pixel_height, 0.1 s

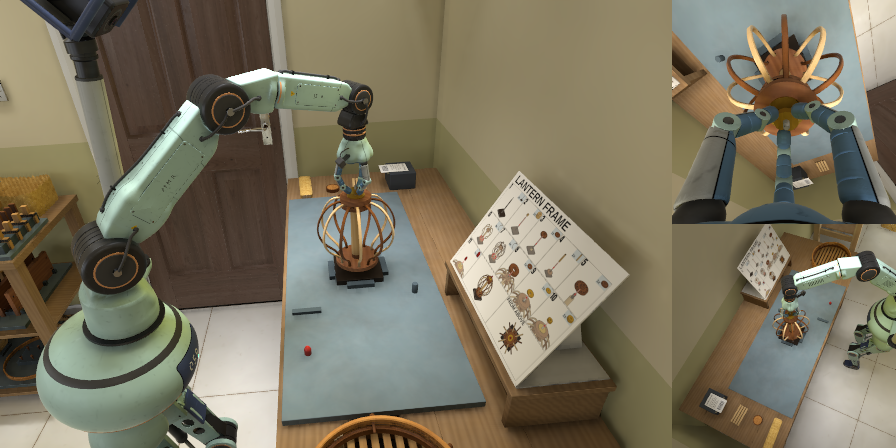R 30 549 1093, 0 100 2, -57 -2 82, 23, tips 0 -16 146, 18 8 146, -19 11 146. Base. Camera 851, -2 52 86, 100 5 0

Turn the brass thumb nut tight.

R354187301501555500485t500514493i480492489m518489490 B500500500
